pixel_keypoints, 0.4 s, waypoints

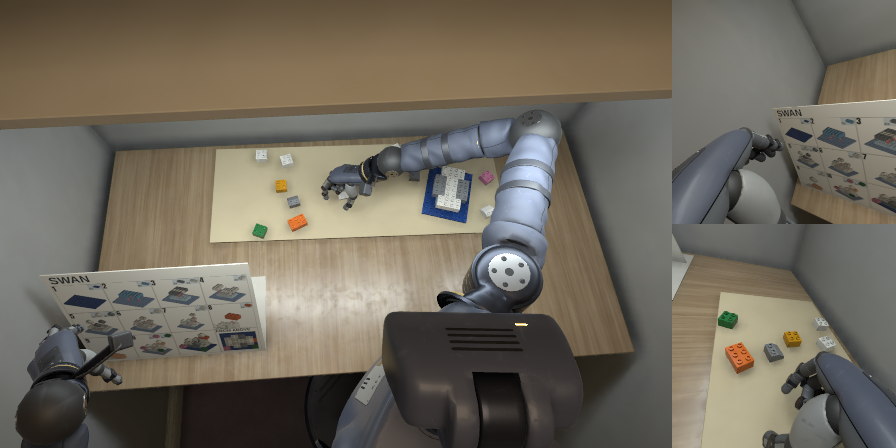R 1 -63 1147, -18 63 75, -87 -46 17, 30, tips 15 16 124, 15 78 126, 6 44 74, -10 40 66, -21 39 60. L -416 225 718, -2 37 93, 74 63 -24, 96, tips 15 12 123, 21 -106 124, 4 -106 125, -13 -107 122, -28 -104 102. Camera 1098, 2 -37 -93

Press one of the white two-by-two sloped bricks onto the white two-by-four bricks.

R506410492512453506495450500t500500500m500500500r500500500l500500500 L217684499
